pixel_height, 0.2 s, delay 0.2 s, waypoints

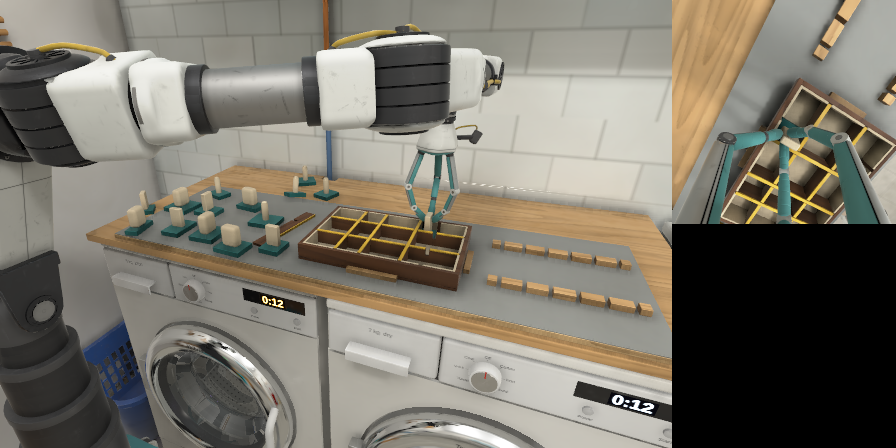R 201 359 796, -1 100 -1, -37 -2 -93, 9, tips 0 -8 199, 10 6 199, -11 7 199. Base. Camera 427, -1 43 90, 100 2 0

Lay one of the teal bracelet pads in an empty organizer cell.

R429215068500500500501t500499500i501501500m500501500 B500500500
